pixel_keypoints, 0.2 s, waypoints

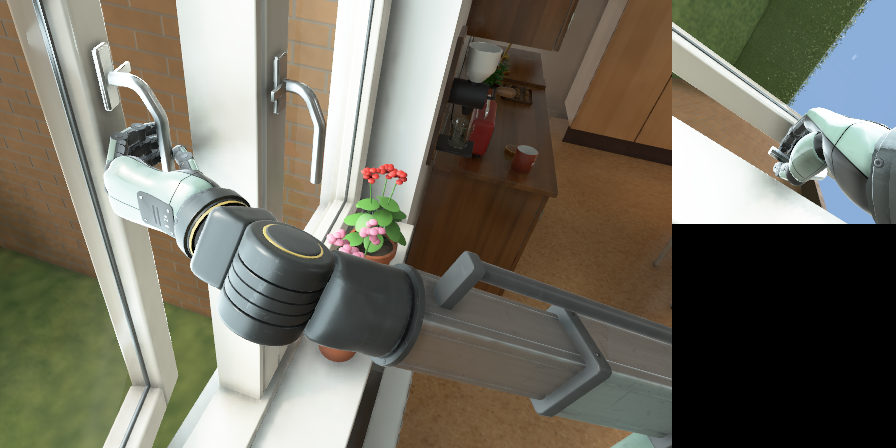R -179 -74 481, -12 -63 77, -99 0 -15, 6, tips 16 36 123, 21 60 125, 4 54 125, -13 57 122. Camera 1692, 10 -78 -62

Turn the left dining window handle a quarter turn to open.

R309503499341396498322395500t504534482i499481491m501490494r501494497
